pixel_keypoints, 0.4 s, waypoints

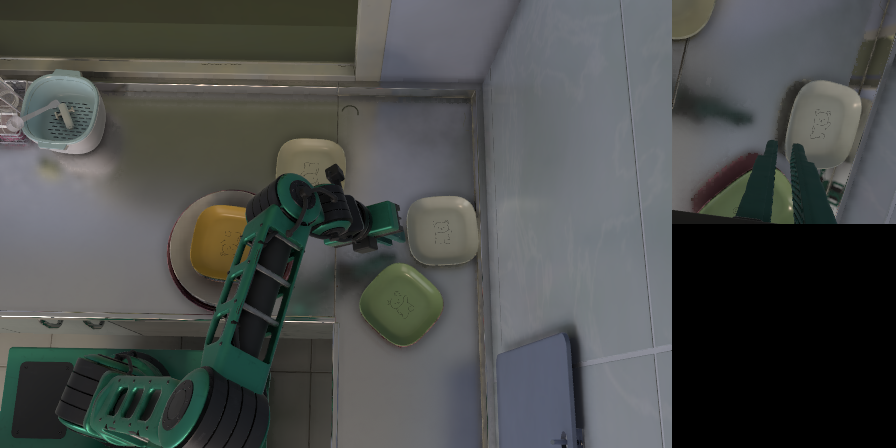R 107 24 1322, 45 16 88, 88 -23 -41, 15. Camera 2217, 0 -26 -97

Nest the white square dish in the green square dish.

R535481518552504516569500516
